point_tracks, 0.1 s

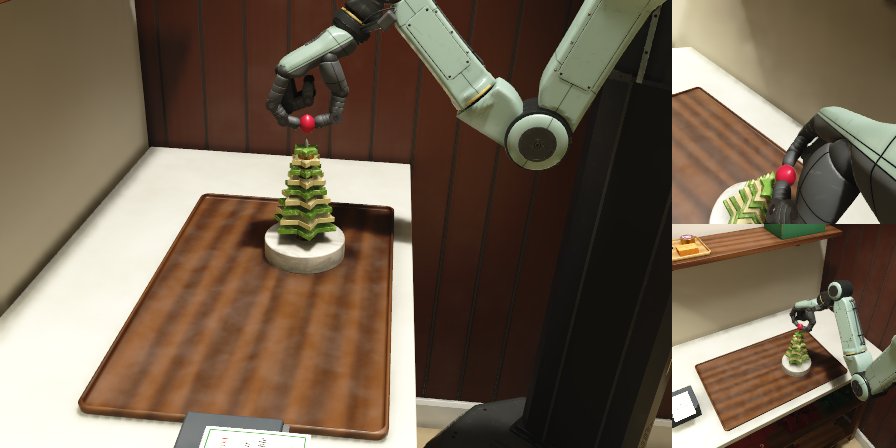R -48 -153 1101, -3 95 32, -100 0 -9, 9, tips 22 35 129, 24 74 131, 8 54 76, -14 52 68. Base. Camera 624, 4 -88 -47
0: (305.9, 51.6, 1.063)
1: (314.2, 128.3, 1.102)
2: (295.9, 128.1, 1.099)
3: (0.022, 0.035, 0.129)
4: (0.024, 0.074, 0.131)
5: (0.008, 0.054, 0.076)
6: (-0.014, 0.052, 0.068)
base: (0.000, 0.000, 0.000)

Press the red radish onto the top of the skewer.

0: (305.6, 57.7, 1.065)
1: (311.0, 134.1, 1.104)
2: (298.6, 133.9, 1.102)
3: (0.022, 0.041, 0.127)
4: (0.025, 0.066, 0.127)
5: (0.008, 0.053, 0.077)
